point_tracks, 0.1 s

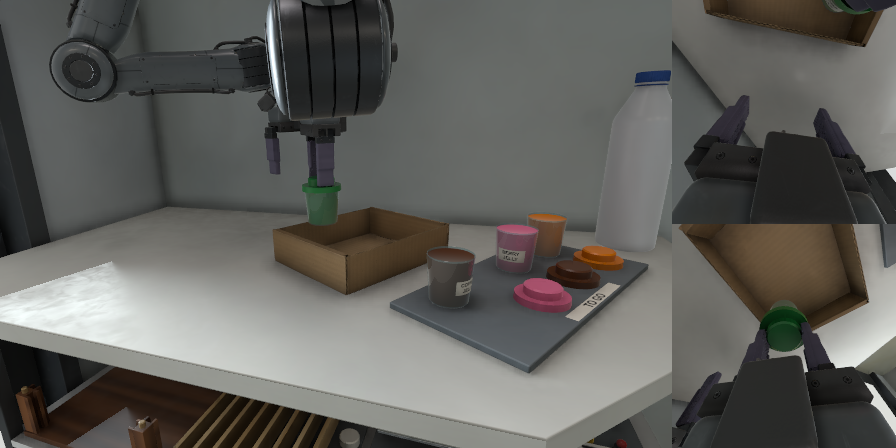R -27 -86 712, 2 96 27, 30 25 -92, 48. L -87 -126 854, 3 96 27, -78 19 -60, 94. Base. Camera 265, -3 -96 -27
0: (317.6, 106.6, 0.680)
1: (315.2, 173.2, 0.743)
2: (325.2, 178.4, 0.681)
10: (291.6, 107.3, 0.822)
11: (271.9, 167.7, 0.820)
12: (316.1, 162.3, 0.888)
base: (0.000, 0.000, 0.000)

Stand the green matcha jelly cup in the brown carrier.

0: (317.9, 112.6, 0.683)
1: (315.6, 178.5, 0.745)
2: (325.1, 184.0, 0.685)
